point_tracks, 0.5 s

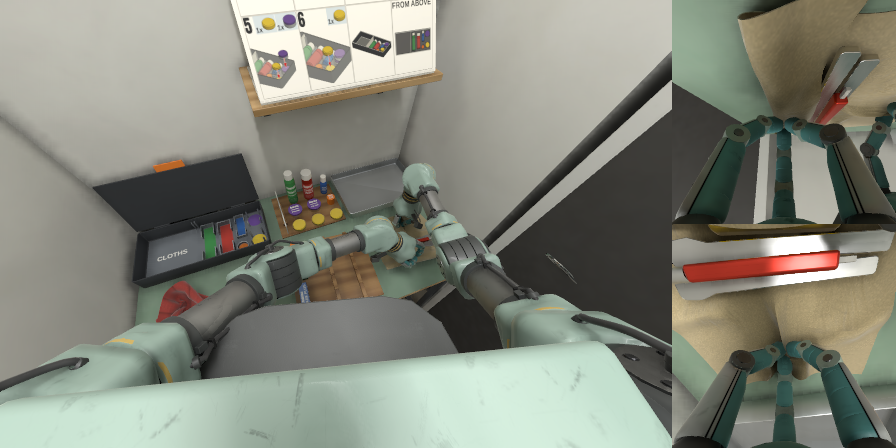R 241 -2 873, 0 57 82, -94 -28 19, 2, tips 0 -6 147, 7 7 147, -9 7 147. L 260 103 773, 63 33 71, -55 -45 70, 3, tips 0 10 146, 8 -5 146, -9 -5 147. Base. Head -5 55. Camera 1532, 0 -57 -82
0: (407.8, 202.0, 0.774)
1: (402.4, 223.4, 0.871)
2: (396.6, 221.8, 0.875)
3: (0.000, -0.006, 0.147)
4: (0.007, 0.007, 0.147)
5: (-0.009, 0.007, 0.147)
10: (397.5, 244.5, 0.689)
11: (410.6, 252.2, 0.781)
12: (416.2, 256.0, 0.765)
13: (0.000, 0.010, 0.146)
14: (0.008, -0.005, 0.146)
15: (-0.009, -0.005, 0.147)
base: (0.000, 0.000, 0.000)
head: (-0.087, 0.959)

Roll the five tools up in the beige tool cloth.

0: (410.7, 198.8, 0.754)
1: (408.2, 222.1, 0.848)
2: (395.9, 218.7, 0.856)
3: (0.000, 0.018, 0.132)
4: (-0.020, -0.012, 0.125)
5: (0.018, -0.010, 0.126)
10: (397.5, 244.4, 0.689)
11: (410.6, 252.1, 0.782)
12: (416.3, 256.0, 0.765)
14: (0.008, -0.004, 0.146)
base: (0.000, 0.000, 0.001)
